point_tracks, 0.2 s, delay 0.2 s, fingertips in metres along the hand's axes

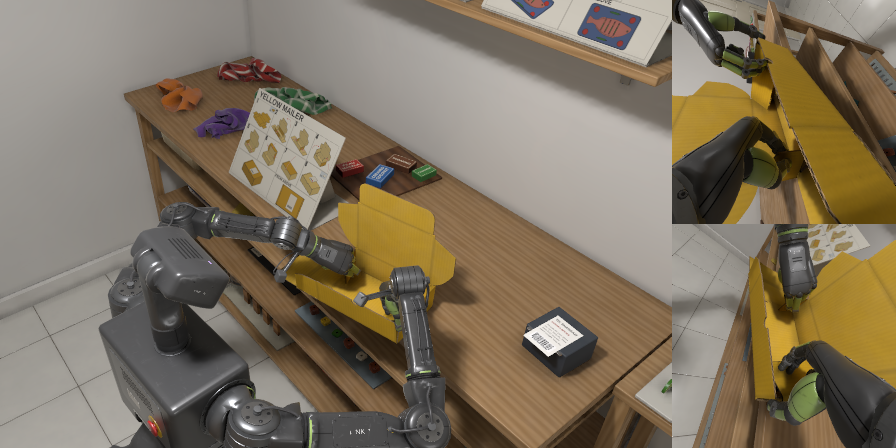R 140 223 1532, 16 79 59, -25 -54 80, 46, tips 16 17 124, 23 76 125, 7 79 125, -10 40 65, -21 39 59. L 29 124 1706, 35 28 89, -85 -30 43, 0, tips 15 -44 121, 18 -55 124, 7 -55 122, -10 -43 56, -22 -42 51. Base. Camera 2022, 0 -79 -61
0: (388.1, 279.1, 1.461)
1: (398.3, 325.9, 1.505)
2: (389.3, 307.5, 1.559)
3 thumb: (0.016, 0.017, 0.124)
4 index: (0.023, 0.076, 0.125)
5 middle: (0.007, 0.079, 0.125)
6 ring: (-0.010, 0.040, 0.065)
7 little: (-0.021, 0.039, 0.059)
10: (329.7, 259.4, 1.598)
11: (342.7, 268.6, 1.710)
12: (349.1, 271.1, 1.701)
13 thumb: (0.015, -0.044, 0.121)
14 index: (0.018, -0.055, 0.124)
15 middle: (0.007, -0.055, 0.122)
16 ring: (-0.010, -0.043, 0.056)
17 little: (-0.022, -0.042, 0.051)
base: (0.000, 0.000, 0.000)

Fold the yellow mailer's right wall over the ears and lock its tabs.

0: (388.2, 286.6, 1.462)
1: (402.9, 320.2, 1.535)
2: (396.2, 315.1, 1.551)
3 thumb: (0.019, 0.054, 0.112)
4 index: (0.022, 0.059, 0.122)
5 middle: (0.005, 0.062, 0.120)
6 ring: (-0.010, 0.040, 0.060)
7 little: (-0.020, 0.040, 0.055)
10: (330.1, 261.4, 1.602)
11: (342.5, 270.9, 1.713)
12: (349.0, 273.5, 1.705)
13 thumb: (0.021, -0.074, 0.103)
14 index: (0.020, -0.037, 0.115)
15 middle: (0.005, -0.041, 0.115)
17 little: (-0.021, -0.041, 0.052)
